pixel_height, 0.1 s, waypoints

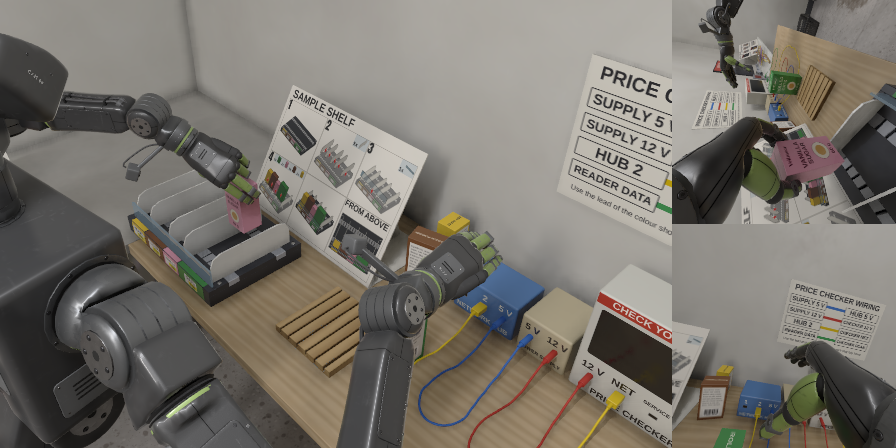R 174 625 718, 19 73 66, 75 -54 38, 96, tips 15 -12 123, 21 106 124, 4 106 125, -13 107 122, -28 104 102. L -181 682 1005, 48 77 43, -67 0 74, 46, tips 16 -12 124, 24 -73 125, 7 -73 125, -10 -42 56, -22 -42 51. Base. Camera 887, 0 61 80, 100 0 0

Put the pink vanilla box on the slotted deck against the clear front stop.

R448263263t500500500r500500500 L186182210499498501486t500481497i499511498m500510497r500498499l501501501 B500500500
